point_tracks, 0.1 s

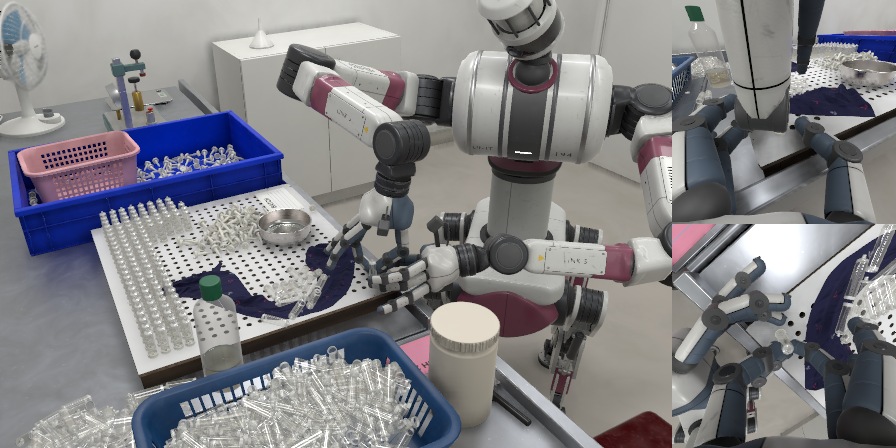R 70 71 1125, -16 87 46, -98 -17 -1, 4, tips 0 -9 142, 23 77 145, 0 13 146, -23 85 142. L 75 93 1141, -98 17 6, -1 -38 93, 36, tips 0 22 145, 23 -58 147, 0 -32 147, -23 -88 140. Camera 676, -4 -88 -48
0: (386.8, 203.2, 1.070)
1: (380.3, 263.7, 1.125)
2: (367.1, 261.3, 1.125)
3: (0.000, -0.009, 0.142)
4: (0.023, 0.077, 0.145)
5: (0.000, 0.013, 0.146)
6: (-0.023, 0.085, 0.142)
10: (441.5, 263.0, 1.134)
11: (375.0, 267.2, 1.166)
12: (377.2, 281.1, 1.115)
13: (0.000, 0.022, 0.145)
14: (0.023, -0.058, 0.147)
15: (0.000, -0.032, 0.147)
16: (-0.023, -0.088, 0.140)

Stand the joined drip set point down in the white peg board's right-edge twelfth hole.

0: (386.1, 206.9, 1.073)
1: (378.6, 266.7, 1.129)
2: (367.7, 264.8, 1.128)
3: (0.000, 0.013, 0.129)
4: (0.023, 0.078, 0.145)
5: (0.000, -0.026, 0.122)
10: (441.3, 263.4, 1.133)
11: (374.8, 267.5, 1.166)
12: (377.0, 281.5, 1.114)
13: (0.000, 0.022, 0.146)
14: (0.023, -0.057, 0.147)
